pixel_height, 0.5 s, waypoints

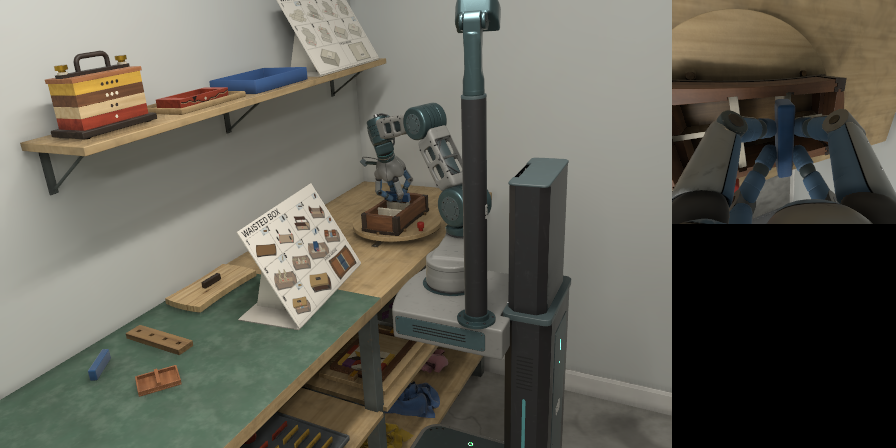R 154 691 2089, 19 93 30, 95 -25 20, 29, tips 0 -23 157, 26 0 156, 0 25 156, -24 0 157. Base. Camera 817, -3 35 94, 100 9 0

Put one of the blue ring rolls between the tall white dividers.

R396196117501498501486t500506498i491500496m500490496r511500495 B500500500
